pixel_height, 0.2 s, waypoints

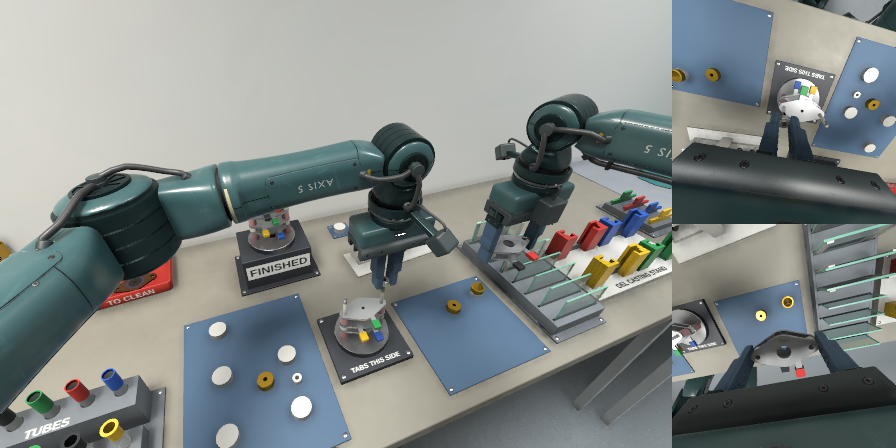R 284 347 395, 0 100 0, 93 0 36, 82. L 76 369 347, 0 100 0, -94 0 -35, 14. Base. Head 0 37. Camera 505, 0 60 80, 100 0 0

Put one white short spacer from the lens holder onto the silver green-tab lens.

R506246158499500501492 L383281127500500500495 B500500500
